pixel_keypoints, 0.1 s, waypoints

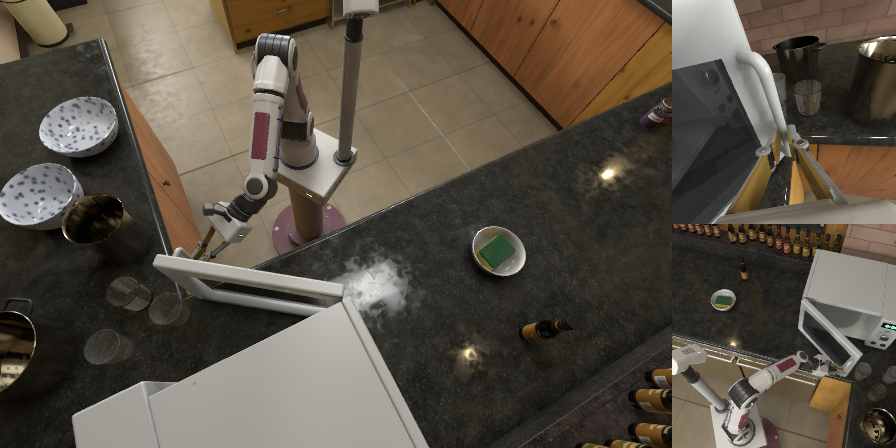R -380 103 932, -67 72 18, -65 -69 31, 13. Camera 2050, 3 -43 -90

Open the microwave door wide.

R406471534379516542376508538
